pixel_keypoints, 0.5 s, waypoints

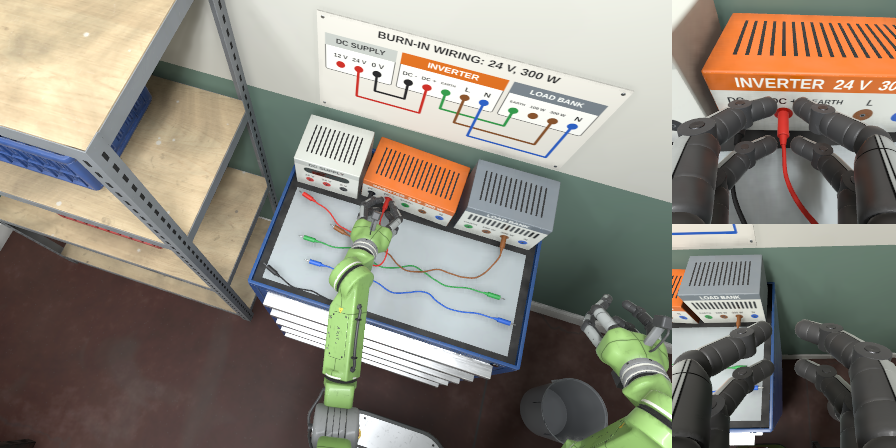R 490 155 827, 23 -44 87, 95 29 -11, 18, tips 18 -17 146, 18 17 147, -18 17 146, -18 -17 147. L 119 -39 1162, 35 -62 70, 92 36 -13, 11, tips 18 14 146, 18 -13 145, -18 -13 145, -18 14 145. Base. Camera 1141, 1 -36 -93

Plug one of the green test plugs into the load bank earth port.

R795699500762624500786635499t500500500i500500500m500500501r500500501 L542538459576508453565493457t500503501i500497501m500496501r500503501 B500500500
